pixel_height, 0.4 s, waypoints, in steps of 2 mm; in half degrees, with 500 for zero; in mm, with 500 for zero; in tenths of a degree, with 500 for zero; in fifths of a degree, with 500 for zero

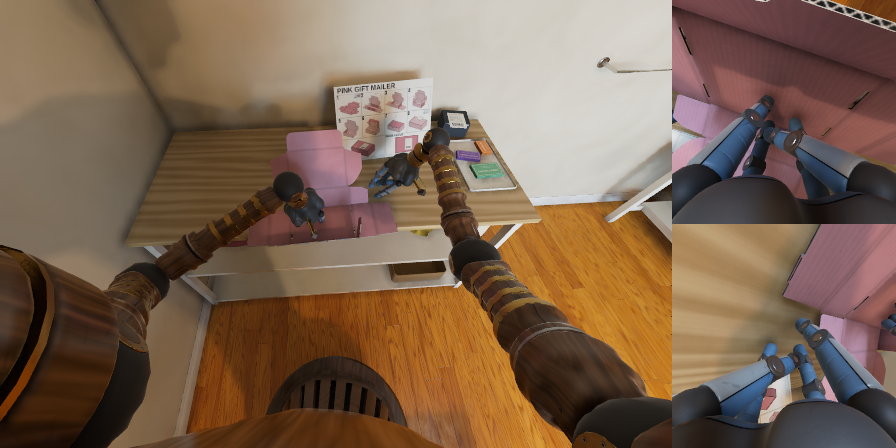R 183 777 719, -48 87 10, -85 -49 19, 0, tips 0 29 159, 32 5 190, -1 37 191, -32 2 189. L -86 778 572, 14 93 33, -38 36 -85, 0, tips 0 -28 160, 30 -5 190, -1 -37 190, -27 -2 189. Base. Head 8 55. Camera 1608, 0 82 57, 100 0 0

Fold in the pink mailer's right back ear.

R379179418502505507500t500500499i500500500m500497499r500501500 L312218410498501500500t500499498i506503501m500503500r497509500 B500500500 E501500
